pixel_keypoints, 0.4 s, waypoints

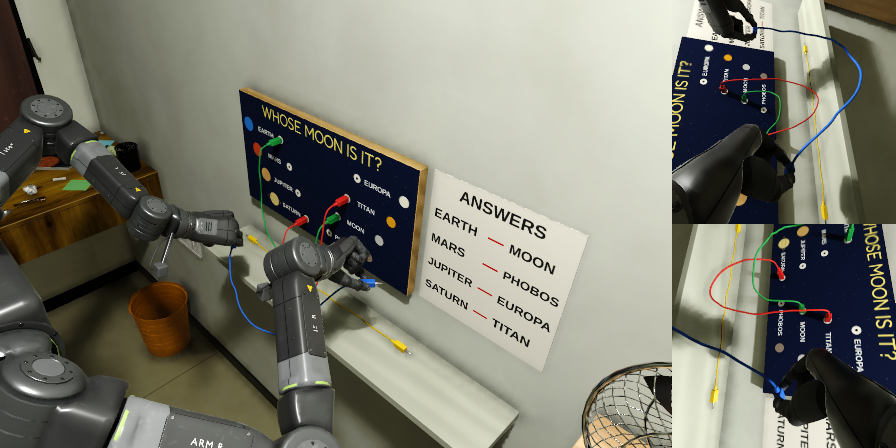R 53 111 1014, 69 55 47, -1 -64 77, 2, tips 14 35 124, 16 59 125, 7 45 63, -10 42 56, -22 42 51. L -239 43 1214, 16 21 96, -99 1 16, 1, tips 15 -36 124, 18 -58 125, 7 -45 62, -10 -42 56, -22 -42 51. Base. Camera 1695, 0 -82 -57

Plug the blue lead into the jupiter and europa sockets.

R471493470514538494512530489t501508498i501492498m500500500r500500500l501500501 L373485462402506460406508458t504484495i501516493m500500500r500500500l500500500 B500500500
